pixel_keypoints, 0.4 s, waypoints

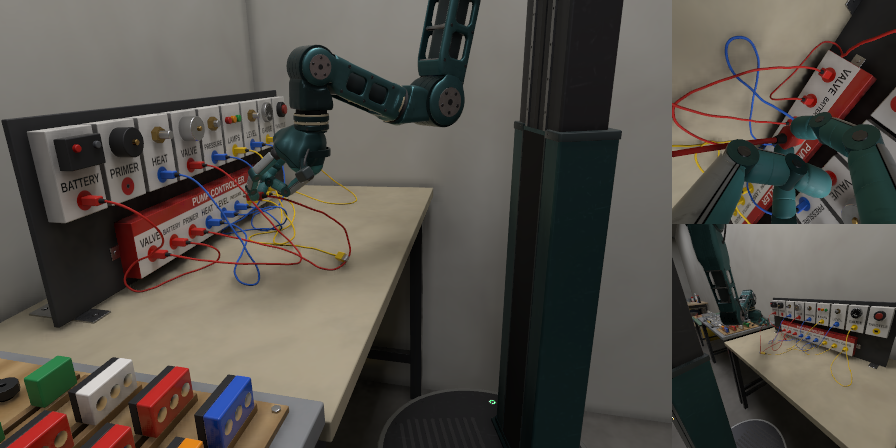R -133 -52 859, -63 66 41, -72 -69 1, 23, tips 0 27 114, 13 8 151, -14 8 151. Base. Camera 372, -5 -95 -30

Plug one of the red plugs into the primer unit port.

R397368444364452448354435447t500500499i482490489m519489488 B500500500
